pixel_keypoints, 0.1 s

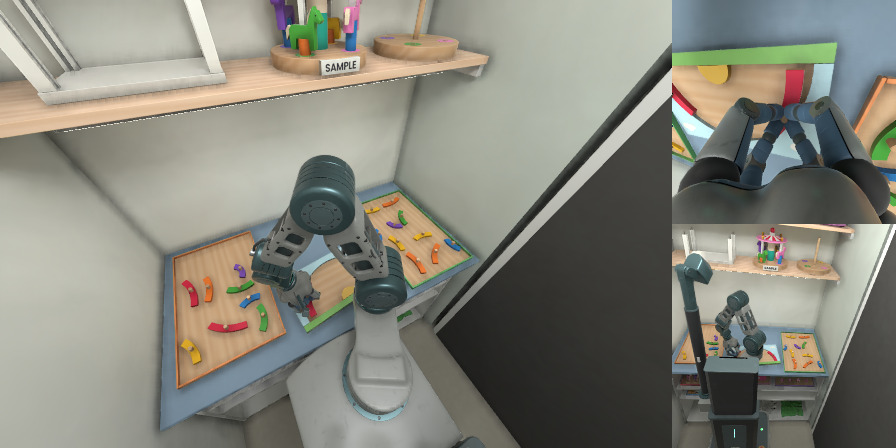R -97 246 759, 25 53 81, -95 -5 32, 8, tips 0 -12 157, 13 0 156, 0 14 157, -14 0 157. Base. Camera 783, 0 -69 -73

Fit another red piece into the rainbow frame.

R457592511473609512469608508t500508496i488502493m500486492r514502492 B500500500
